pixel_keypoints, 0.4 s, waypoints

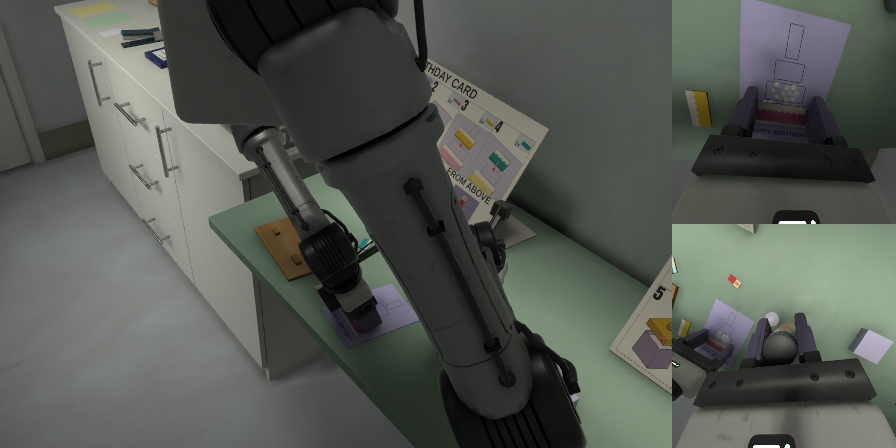R 218 94 994, 24 32 92, 91 25 -32, 28. L 45 153 1110, 33 63 70, 44 55 -71, 59. Base. Camera 825, 0 -79 -62

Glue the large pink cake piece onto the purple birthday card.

R632556499630584495642589504 L502570501538654496513602506 B500500500
